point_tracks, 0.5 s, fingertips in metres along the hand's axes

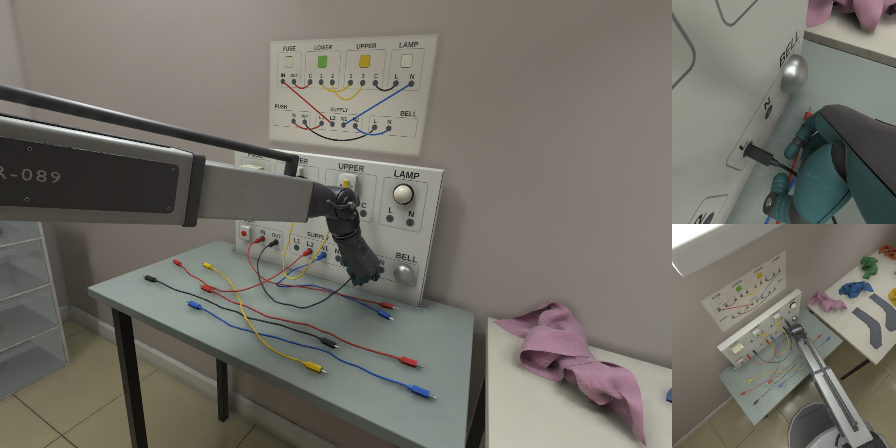R 49 127 787, -24 59 77, 81 56 -17, 4, tips 17 31 104, 18 65 105, 6 35 85, -9 31 78, -18 32 69. Base. Camera 1191, 8 -95 -29
0: (369.7, 248.0, 0.694)
1: (350.4, 269.9, 0.789)
2: (358.1, 275.4, 0.785)
3 thumb: (0.017, 0.031, 0.104)
4 index: (0.018, 0.065, 0.105)
5 middle: (0.006, 0.035, 0.085)
6 ring: (-0.009, 0.031, 0.078)
7 little: (-0.018, 0.032, 0.069)
base: (0.000, 0.000, 0.000)

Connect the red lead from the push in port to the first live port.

0: (379.9, 250.5, 0.654)
1: (366.3, 280.9, 0.741)
2: (373.4, 285.4, 0.733)
3 thumb: (0.018, 0.034, 0.104)
4 index: (0.018, 0.061, 0.104)
5 middle: (0.006, 0.036, 0.086)
6 ring: (-0.009, 0.031, 0.077)
7 little: (-0.018, 0.032, 0.070)
